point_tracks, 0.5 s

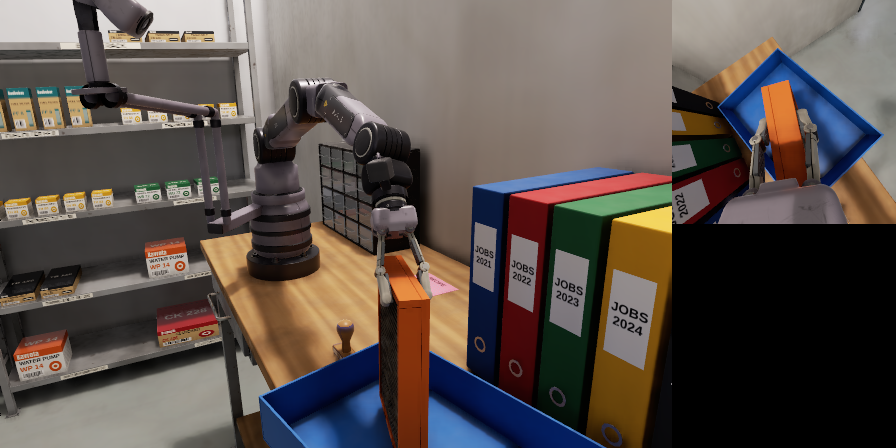R 81 77 529, 10 91 -40, -100 8 -6, 33. Camera 455, -5 -96 -27
0: (389.0, 198.1, 0.577)
1: (426.0, 286.9, 0.530)
2: (381.5, 290.9, 0.527)

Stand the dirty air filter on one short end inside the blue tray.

0: (388.5, 210.8, 0.583)
1: (411.5, 301.1, 0.535)
2: (394.9, 302.6, 0.534)
